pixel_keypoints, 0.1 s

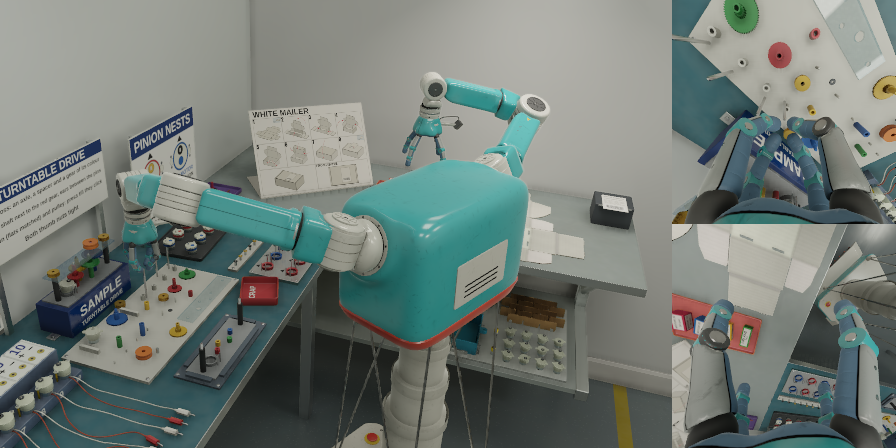R 261 -199 1877, -6 89 46, -71 28 -64, 126, tips 0 -73 123, 72 0 123, 0 72 123, -72 0 123. L -474 100 1551, -5 88 47, 97 16 -20, 14, tips 0 14 123, 14 0 123, 0 -14 123, -14 0 123. Base. Camera 925, 5 -89 -46

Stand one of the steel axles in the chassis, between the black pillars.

R591341500 L303498502316564501300560502t500500500i500500499m500500500r499500499 B500500500
